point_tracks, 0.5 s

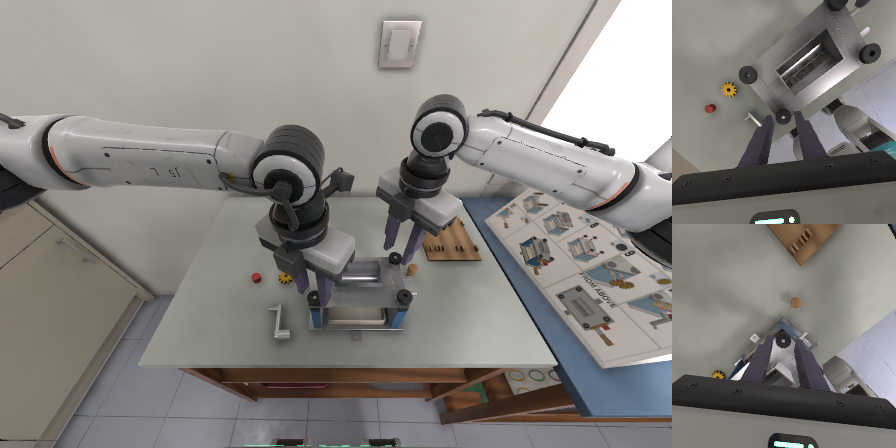R 130 56 470, 0 70 72, 61 57 -55, 37. L -39 122 406, 2 69 72, 87 35 -35, 37. Base. Head 0 46. Camera 527, 0 -70 -72
0: (410.8, 207.1, 0.383)
1: (387.0, 241.5, 0.485)
2: (407.8, 258.7, 0.454)
10: (305.9, 250.4, 0.319)
11: (326.7, 297.5, 0.396)
12: (300.4, 283.4, 0.416)
base: (0.000, 0.000, 0.000)
head: (-0.001, 0.800)

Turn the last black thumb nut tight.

0: (413.0, 204.3, 0.373)
1: (385.3, 243.0, 0.469)
2: (412.0, 254.3, 0.449)
10: (302.6, 241.7, 0.283)
11: (328.1, 289.6, 0.367)
12: (294.4, 285.5, 0.373)
head: (-0.003, 0.800)
